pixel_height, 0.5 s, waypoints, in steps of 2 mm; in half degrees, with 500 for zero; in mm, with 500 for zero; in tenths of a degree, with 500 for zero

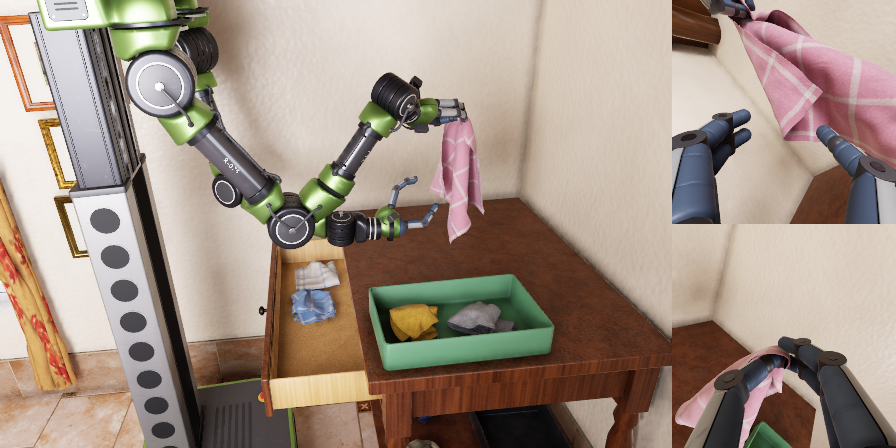R 276 304 1188, 89 19 41, 44 -57 -69, 0, tips 0 -6 146, 12 2 147, -12 4 147. L 201 523 1235, 79 -50 35, 61 70 -38, 72, tips 0 45 146, 12 -44 147, -12 -44 147. Base. Camera 1542, -2 43 90, 100 5 0

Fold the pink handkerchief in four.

R458114619t500517491i500487494m500487493 L429191513486506495501t500500500i500500500m500499500 B500500500
